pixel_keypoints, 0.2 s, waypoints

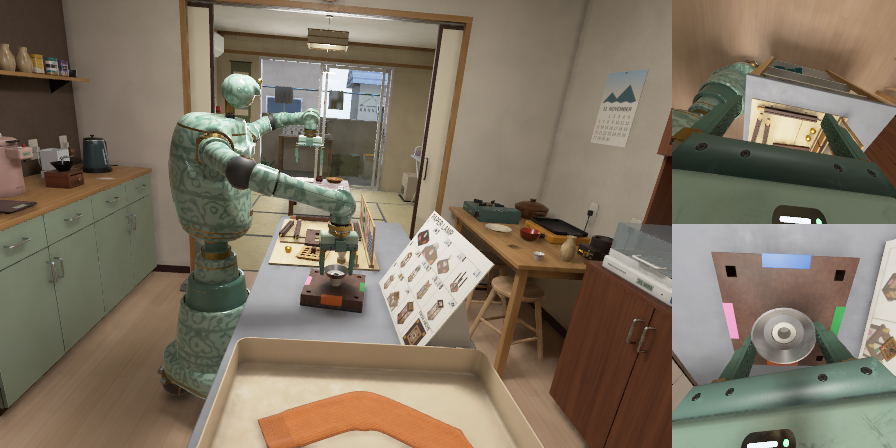R 1 142 1159, -7 95 30, 99 3 16, 76. L -135 -315 1912, -7 95 29, 100 7 3, 110. Base. Camera 1405, 7 -95 -30

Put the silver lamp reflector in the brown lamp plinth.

R502514501486570502514570500 L474368500 B500500500
